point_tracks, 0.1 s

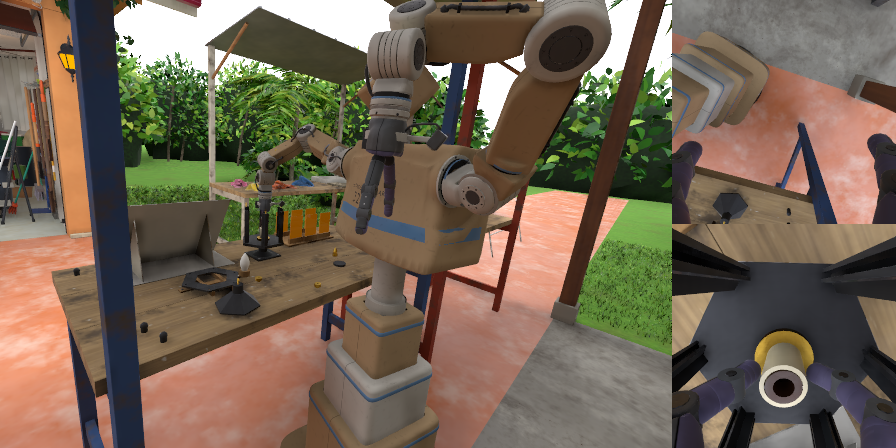R -321 29 1423, -9 96 25, 26 27 -93, 35, tips 0 -26 146, 0 26 146. L 66 -13 514, -9 97 24, -40 19 -90, 126, tips 0 75 146, 0 -74 147. Base. Camera 515, 9 -97 -24
0: (263.8, 203.1, 1.393)
1: (262.7, 227.7, 1.448)
2: (263.3, 231.3, 1.397)
3: (0.000, -0.026, 0.146)
4: (0.000, 0.026, 0.146)
10: (385.5, 138.0, 0.485)
11: (361.3, 223.2, 0.448)
12: (387.6, 208.3, 0.579)
13: (0.000, 0.075, 0.146)
14: (0.000, -0.074, 0.147)
base: (0.000, 0.000, 0.000)

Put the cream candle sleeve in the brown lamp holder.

0: (263.7, 203.0, 1.393)
1: (262.5, 227.5, 1.451)
2: (263.2, 231.3, 1.395)
3: (0.000, -0.029, 0.146)
4: (0.000, 0.028, 0.146)
10: (385.3, 138.0, 0.485)
11: (361.1, 223.2, 0.448)
12: (387.4, 208.3, 0.579)
